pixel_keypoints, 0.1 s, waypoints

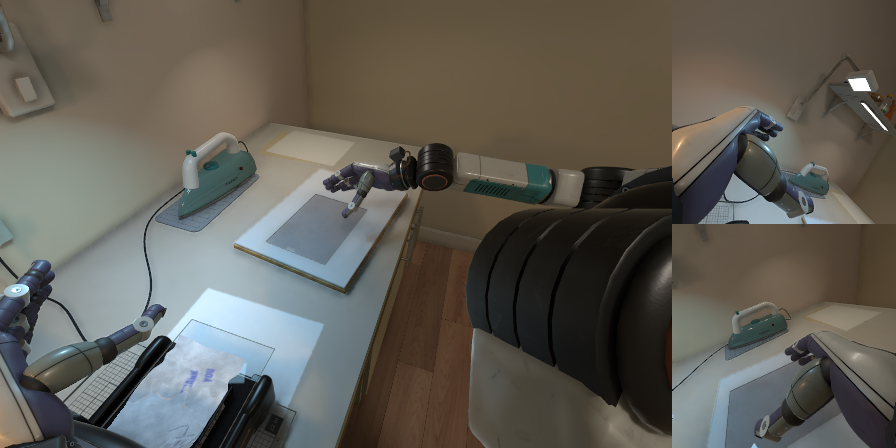R 2 -61 741, -76 63 16, -38 -62 69, 93, tips 15 -10 122, 21 103 119, 4 105 123, -13 105 119, -28 102 98. L -233 68 318, 15 -49 86, 92 38 5, 93, tips 15 10 122, 21 -103 119, 4 -105 123, -13 -106 119, -28 -102 98. Camera 521, 1 -78 -62

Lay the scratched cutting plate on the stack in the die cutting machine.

R520415502488490503472446502 L130787502315635501205571501
